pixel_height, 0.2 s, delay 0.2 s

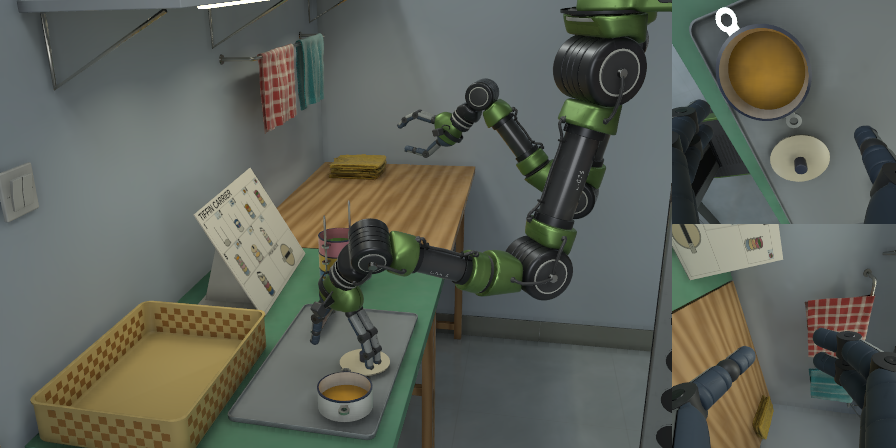R 176 426 1895, -88 23 41, -21 -97 10, 49, tips 0 -34 145, 12 33 146, -12 33 146. L -11 675 1202, 1 100 1, -78 0 63, 124, tips 0 71 146, 12 -70 147, -12 -70 147. Base. Camera 787, -1 33 94, 100 4 0

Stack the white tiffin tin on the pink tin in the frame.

R406135361500500500501t500500500i500501500m500501500 L343364097500496501499t500500500i500500500m500500500 B500500500
